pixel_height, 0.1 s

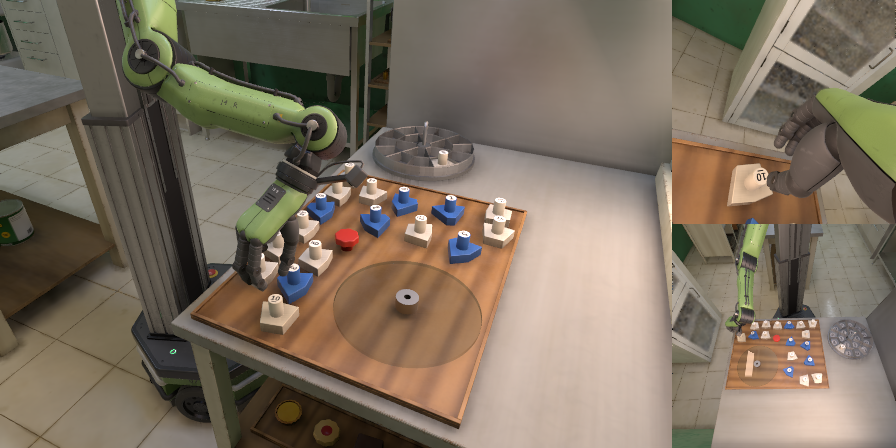R -101 458 550, -5 100 -4, -74 -6 -66, 28, tips 15 25 125, 24 68 125, 7 68 125, -10 40 66. Base. Camera 568, 0 56 83, 100 1 0

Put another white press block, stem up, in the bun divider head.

R270276104500500500502t500498500i500502500m500502500r500500500
